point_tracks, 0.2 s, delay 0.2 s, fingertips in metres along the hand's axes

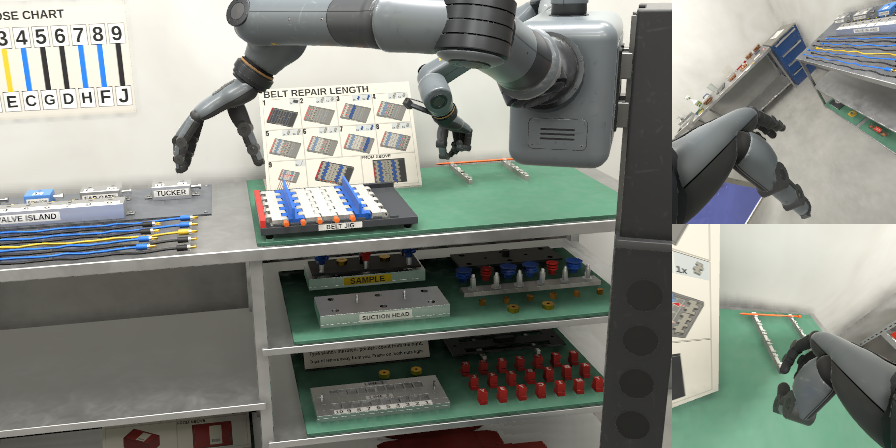R 304 -174 2133, 0 93 37, 69 -26 67, 4, tips 18 31 108, 25 61 109, 6 44 75, -13 40 67. L -185 -103 1293, 3 95 31, 100 -4 3, 96, tips 17 13 122, 29 -106 123, 6 -107 125, -18 -107 121. Base. Camera 598, -3 -95 -31
0: (452.3, 113.1, 2.089)
1: (447.0, 158.4, 2.125)
2: (452.4, 156.5, 2.142)
3 thumb: (0.018, 0.031, 0.108)
4 index: (0.025, 0.061, 0.109)
5 middle: (0.006, 0.044, 0.075)
6 ring: (-0.013, 0.040, 0.067)
10: (214.2, 83.9, 1.256)
11: (256.2, 157.3, 1.295)
12: (183.9, 160.3, 1.292)
13 thumb: (0.017, 0.013, 0.122)
14 index: (0.029, -0.106, 0.123)
15 middle: (0.006, -0.107, 0.125)
16 ring: (-0.018, -0.107, 0.121)
base: (0.000, 0.000, 0.000)

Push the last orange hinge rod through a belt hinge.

0: (468.1, 107.0, 2.167)
1: (463.1, 150.3, 2.209)
2: (466.5, 147.7, 2.228)
3 thumb: (0.018, 0.032, 0.108)
4 index: (0.025, 0.060, 0.109)
